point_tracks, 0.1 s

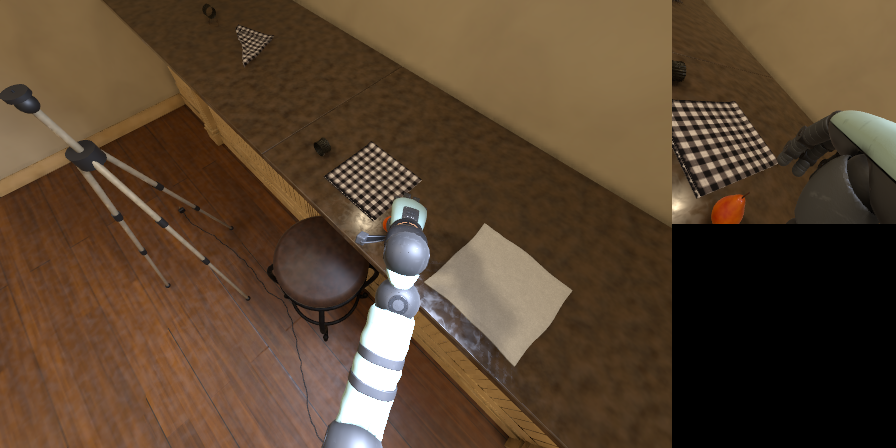R 148 -4 699, 6 26 96, 28 -93 24, 76, tips 15 2 125, 25 93 126, 5 93 126, -15 93 122, -37 92 108. Base. Head 9 62. Camera 978, 0 -47 -88
0: (402.2, 205.8, 0.583)
1: (389.7, 239.5, 0.688)
2: (398.5, 203.6, 0.710)
3: (0.015, 0.002, 0.125)
4: (0.025, 0.093, 0.126)
5: (0.005, 0.093, 0.126)
6: (-0.015, 0.093, 0.122)
7: (-0.037, 0.092, 0.108)
base: (0.000, 0.000, 0.000)
head: (0.151, 1.080)

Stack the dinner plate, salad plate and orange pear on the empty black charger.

0: (401.9, 206.1, 0.583)
1: (389.5, 239.8, 0.687)
2: (398.3, 203.9, 0.710)
5: (0.005, 0.094, 0.126)
7: (-0.037, 0.091, 0.108)
base: (0.005, -0.011, -0.017)
head: (0.154, 1.079)
